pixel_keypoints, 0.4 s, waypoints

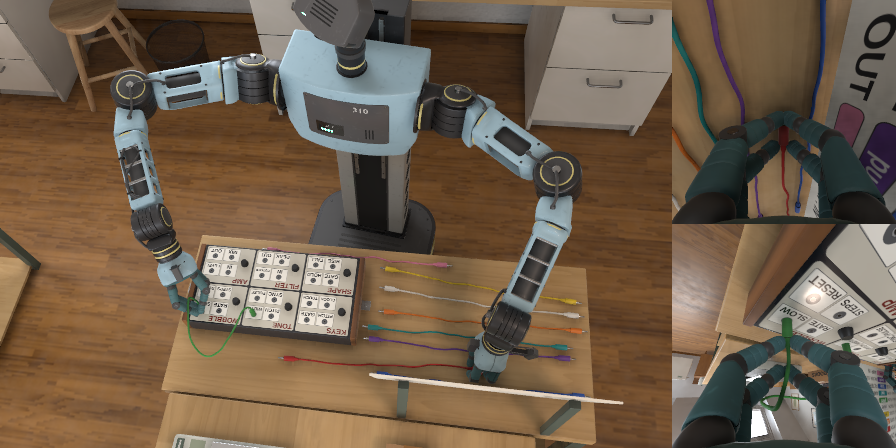R -313 186 1401, 35 86 36, 89 -43 16, 1, tips 18 -5 130, 19 13 130, -19 5 130, -19 -6 130. L 313 318 1360, -7 58 81, -15 80 -59, 0, tips 19 4 131, 19 -5 131, -19 -12 131, -19 11 131. Base. Camera 1383, -8 -48 -87

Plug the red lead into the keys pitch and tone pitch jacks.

R338557505359625505366621505t501509496i500486494m500489494r500511494 L656681500641724499641706502t500494497i500508496m500506497r500490496 B500500500
